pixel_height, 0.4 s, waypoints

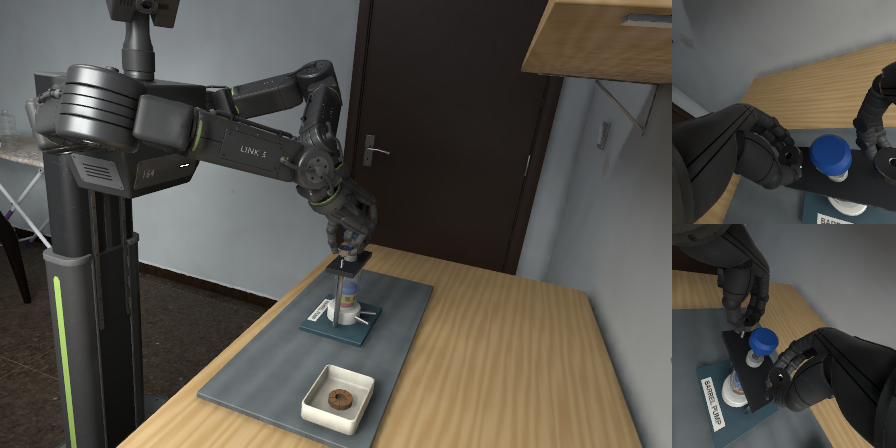R 46 313 796, -6 97 24, 96 0 26, 20, tips 13 22 105, 20 55 106, 5 55 105, -8 35 47, -18 35 43. L 79 312 887, 6 97 -23, -96 0 -26, 20, tips 12 -21 104, 20 -54 105, 5 -54 105, -9 -35 47, -18 -35 43. Base. Camera 503, 3 32 95, 100 -10 0

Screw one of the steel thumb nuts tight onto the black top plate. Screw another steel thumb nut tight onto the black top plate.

R343252182500500500485t501515495i499492498m500493498r500500500l500500500 L359235184500500500486t501486497i499507498m500508496r501501501l500500500 B500500500
